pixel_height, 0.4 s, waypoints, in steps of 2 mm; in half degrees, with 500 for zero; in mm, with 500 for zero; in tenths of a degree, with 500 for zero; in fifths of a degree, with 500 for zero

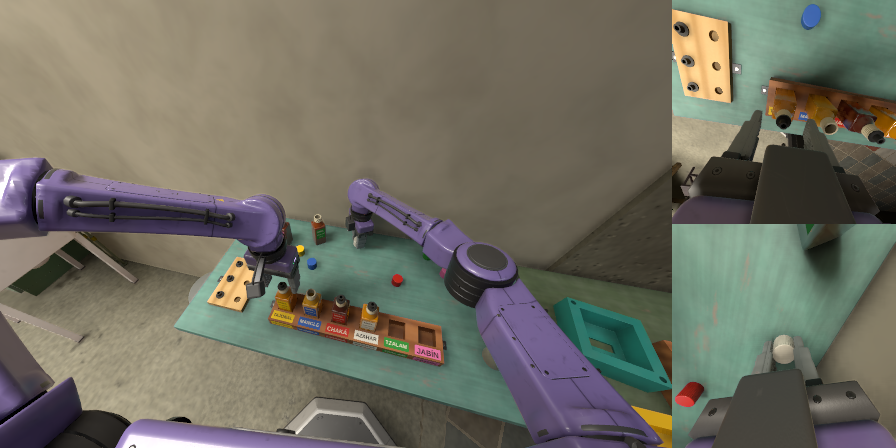R 78 597 494, 0 100 0, -28 0 96, 28. L -128 473 265, 0 100 0, 97 0 -23, 60. Base. Head 5 46. Camera 1360, 0 72 69, 100 0 0

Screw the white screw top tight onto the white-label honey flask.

R358238389500493500490 L282271446500501500500 B500500500 E501500
